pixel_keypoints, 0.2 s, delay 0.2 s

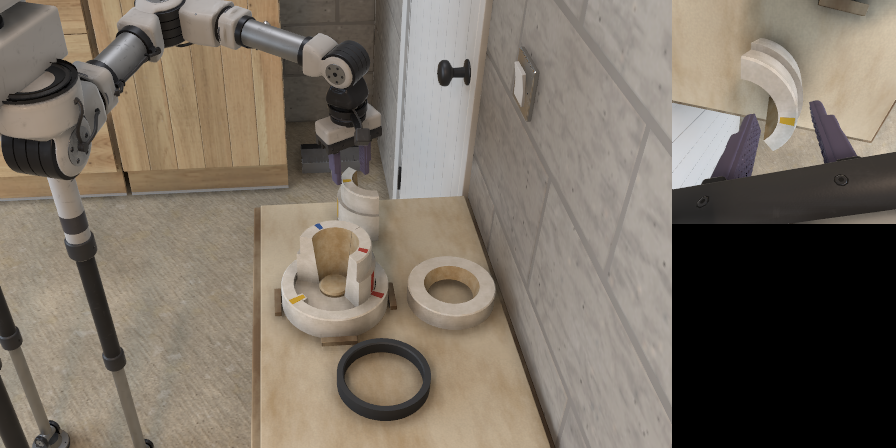R 27 -97 1447, 5 76 65, -87 35 -34, 48. Base. Camera 971, 0 -78 -62

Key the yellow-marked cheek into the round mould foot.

R510364516528434515498452515
